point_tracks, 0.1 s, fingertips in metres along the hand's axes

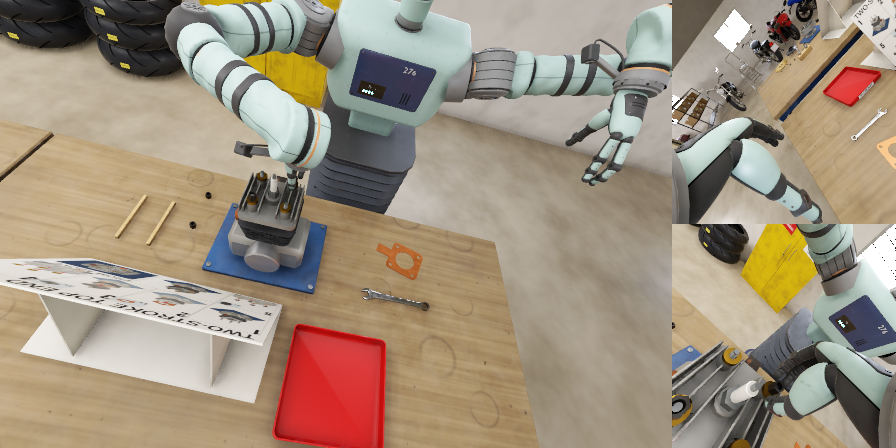R -82 -90 594, -22 59 78, 19 -76 63, 22, tips 13 22 105, 20 57 105, 5 56 105. L 435 -116 534, -21 57 79, 14 -79 60, 81, tips 13 10 103, 18 -89 104, 3 -90 105. Base. Camera 665, 20 -57 -79
0: (301.6, 126.8, 0.501)
1: (290.8, 184.9, 0.581)
2: (296.6, 170.9, 0.607)
3 thumb: (0.013, 0.022, 0.105)
4 index: (0.020, 0.057, 0.105)
5 middle: (0.005, 0.056, 0.105)
10: (649.5, 96.6, 0.439)
11: (570.3, 140.2, 0.565)
12: (589.9, 177.3, 0.504)
13 thumb: (0.013, 0.010, 0.103)
14 index: (0.018, -0.089, 0.104)
15 middle: (0.003, -0.090, 0.105)
base: (0.000, 0.000, 0.000)

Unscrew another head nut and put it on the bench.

0: (303.1, 126.2, 0.503)
1: (286.4, 182.4, 0.582)
2: (300.9, 173.0, 0.607)
5 middle: (0.005, 0.057, 0.105)
10: (649.1, 96.3, 0.440)
11: (570.1, 139.9, 0.565)
12: (589.7, 176.9, 0.505)
